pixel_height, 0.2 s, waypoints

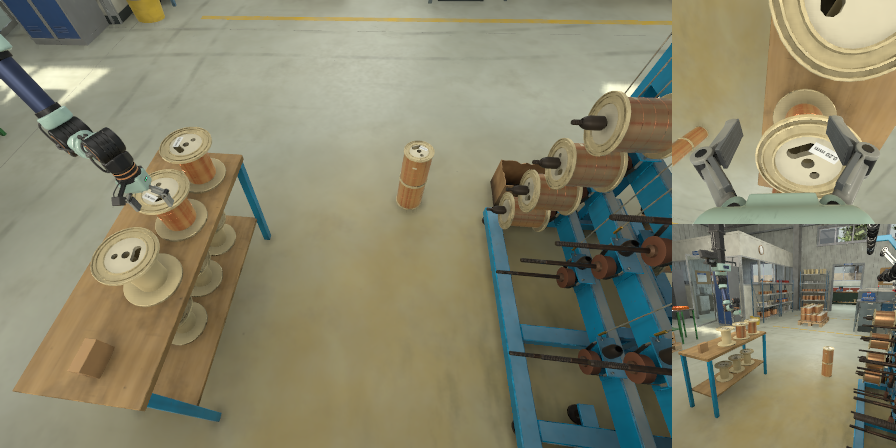R -598 796 627, 11 99 -10, -99 10 -6, 96. Base. Camera 1020, -4 82 56, 100 5 0

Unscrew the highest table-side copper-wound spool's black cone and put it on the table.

R155206224500500500500 B505541512
